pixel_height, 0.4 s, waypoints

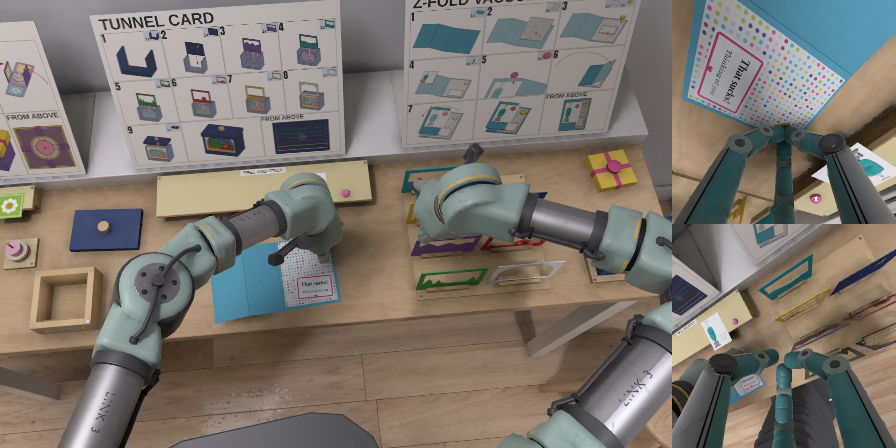R 155 886 394, -6 94 34, 57 31 -76, 6, tips 0 -15 144, 8 4 142, -7 4 142. L -26 1061 409, 8 99 11, -94 4 34, 1, tips 0 8 146, 7 -4 146, -8 -5 147. Base. Camera 1081, 0 92 39, 100 0 0

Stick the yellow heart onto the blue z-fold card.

R430212194500500500511t500496503i508505505m491505505 L321246006499500500512t500509504i508498504m501500500 B500500500
